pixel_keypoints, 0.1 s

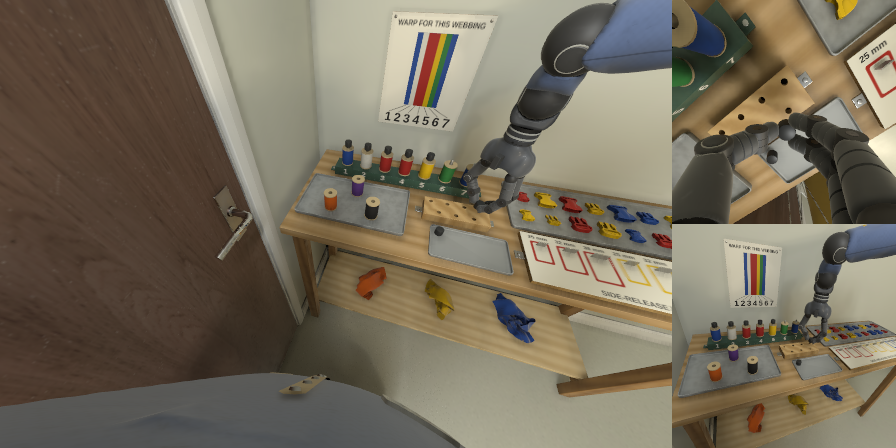R 396 -63 637, 0 67 74, 52 63 -58, 10, tips 0 -17 175, 15 15 177, -15 16 177. Base. Camera 541, -1 -65 -76

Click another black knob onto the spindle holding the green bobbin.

R661389519636443512641450520t500520491i500484494m500485494 B500500500
